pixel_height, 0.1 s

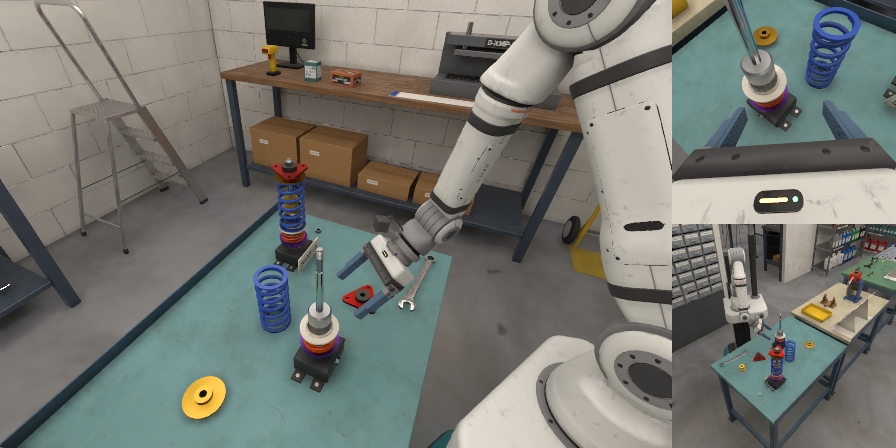R 47 497 445, -71 67 -22, -30 0 95, 98. Camera 652, 2 59 81, 100 -3 0

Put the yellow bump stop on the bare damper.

R363274164500518500500
